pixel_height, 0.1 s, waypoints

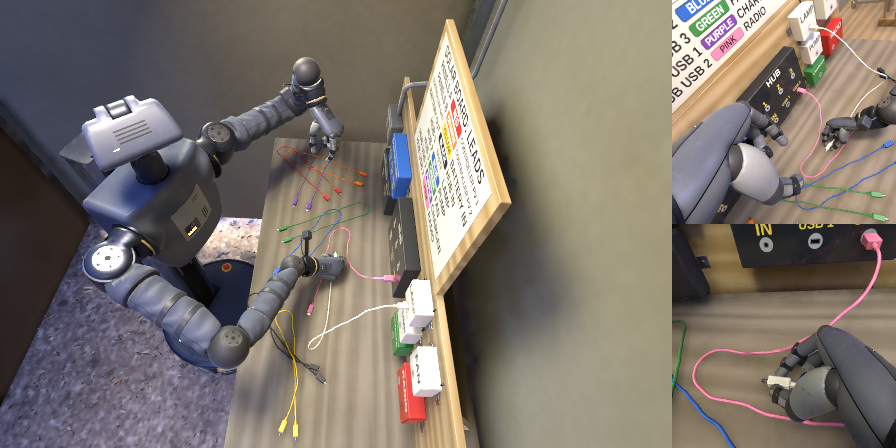R 48 1104 605, 15 75 64, 97 1 -23, 0, tips 17 36 122, 19 57 123, 7 45 63, -10 42 56, -22 41 51. L -6 753 753, -16 97 -21, -80 0 60, 24, tips 15 -20 125, 16 -74 126, 6 -44 74, -10 -41 66, -21 -39 60. Base. Camera 1116, 4 83 56, 100 -5 0

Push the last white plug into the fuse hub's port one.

R334257010499501500500t501525489i502475488m500500500r500502499l500500500 L321153363499501500501t500501500i500500500m500500500r500500500l500500500 B500500499
